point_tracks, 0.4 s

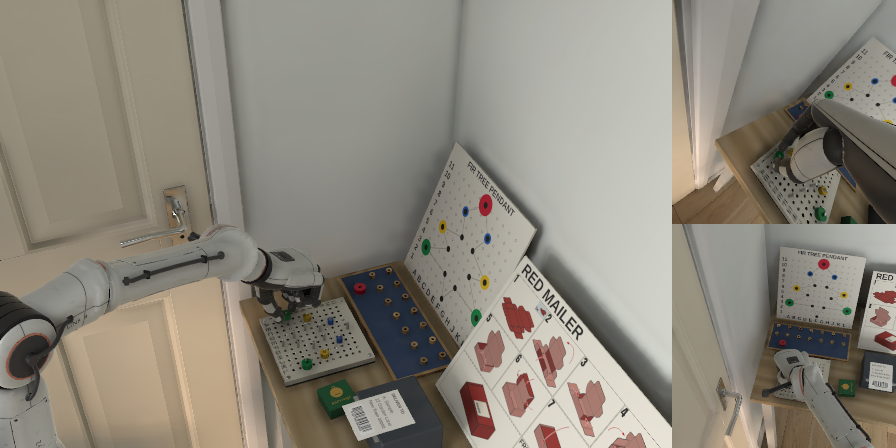R -98 165 1624, 0 75 67, 71 -47 52, 3, tips 20 49 177, 22 85 179, 9 62 98, -14 58 86, -31 57 78. Base. Camera 1169, -2 -79 -61
0: (281.7, 264.1, 1.544)
1: (279.9, 311.4, 1.618)
2: (288.9, 305.1, 1.630)
3: (0.020, 0.049, 0.177)
4: (0.022, 0.085, 0.179)
5: (0.009, 0.062, 0.098)
6: (-0.014, 0.058, 0.086)
7: (-0.031, 0.057, 0.078)
base: (0.000, 0.000, 0.000)

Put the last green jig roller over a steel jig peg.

0: (282.2, 266.6, 1.548)
1: (281.1, 313.2, 1.622)
2: (288.8, 307.8, 1.633)
3: (0.022, 0.057, 0.175)
4: (0.022, 0.080, 0.177)
7: (-0.030, 0.057, 0.078)
